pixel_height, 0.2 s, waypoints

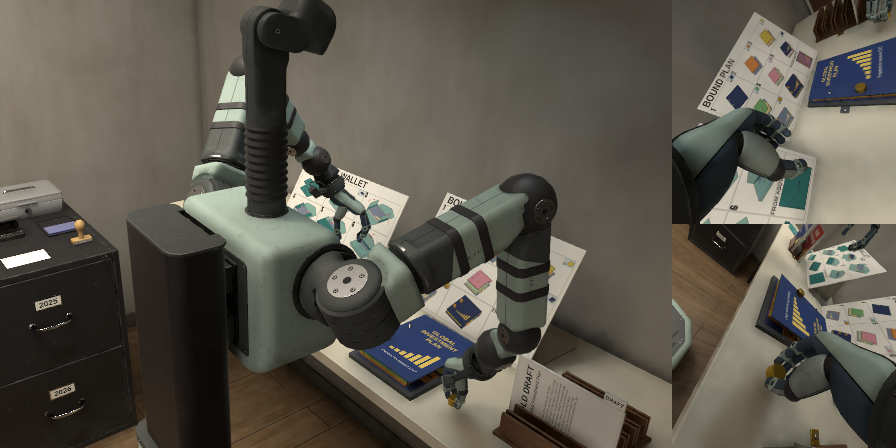R 257 796 1018, 0 100 0, -27 0 96, 18, tips 12 24 104, 18 54 106, 3 54 105, -11 48 102. L 54 638 1421, -6 99 -10, -100 -6 -1, 36, tips 13 -15 104, 18 -64 105, 3 -63 105, -11 -64 102. Base. Camera 843, 1 39 92, 100 -3 0

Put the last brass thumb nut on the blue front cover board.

R447376069500502500485t502515496i500489496m500495498r500500500 L348235205500500500501t500500500i500501500m500500500r500500500 B500500500
